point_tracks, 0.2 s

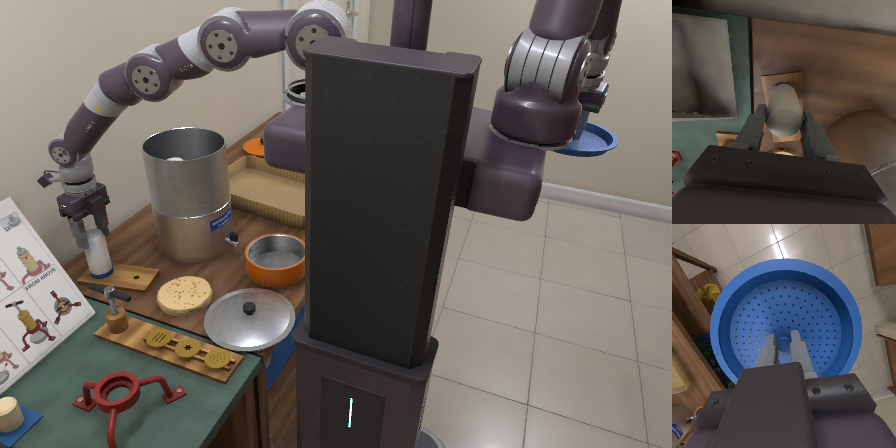R 547 -216 1208, 10 71 70, 83 33 -46, 21. L -561 29 1203, -4 84 55, 44 -47 76, 49. Base. Camera 1579, 3 -84 -54
0: (582.5, 83.6, 1.124)
1: (561.7, 127.7, 1.217)
2: (579.9, 132.1, 1.199)
10: (80.3, 190.2, 1.138)
11: (103.7, 228.3, 1.229)
12: (79.9, 243.0, 1.177)
base: (0.000, 0.000, 0.000)

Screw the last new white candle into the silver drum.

0: (582.5, 83.5, 1.124)
1: (562.7, 127.8, 1.216)
2: (578.8, 131.7, 1.199)
10: (80.0, 188.2, 1.135)
11: (101.6, 227.6, 1.223)
12: (81.2, 240.1, 1.178)
